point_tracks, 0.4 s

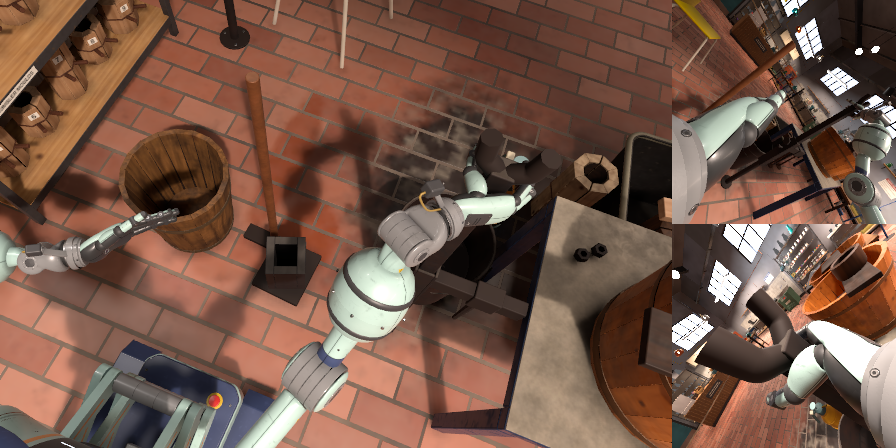R 264 -100 753, 34 -78 52, 92 38 -4, 63, tips 16 6 124, 21 83 126, 4 83 125, -12 86 122. L -370 63 947, 89 44 -12, -45 80 -40, 28, tips 55 -104 75, 26 -140 101, 5 -154 102, -18 -145 97. Camera 1719, 7 -39 -92
0: (487.7, 219.2, 0.692)
1: (476.8, 150.5, 0.755)
2: (525.6, 170.1, 0.752)
3: (0.016, 0.006, 0.124)
4: (0.021, 0.083, 0.126)
5: (0.004, 0.083, 0.125)
6: (-0.012, 0.086, 0.122)
10: (99.8, 228.1, 0.961)
11: (142.2, 264.7, 0.937)
12: (156.8, 244.8, 0.956)
13: (0.055, -0.104, 0.075)
14: (0.026, -0.140, 0.101)
15: (0.005, -0.154, 0.102)
16: (-0.018, -0.145, 0.097)

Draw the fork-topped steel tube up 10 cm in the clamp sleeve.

0: (486.4, 225.0, 0.689)
1: (476.1, 155.5, 0.751)
2: (522.6, 173.1, 0.748)
3: (0.015, 0.011, 0.124)
4: (0.021, 0.084, 0.125)
6: (-0.012, 0.085, 0.122)
10: (99.7, 228.1, 0.961)
11: (142.0, 264.8, 0.937)
12: (156.8, 244.6, 0.956)
14: (0.027, -0.143, 0.098)
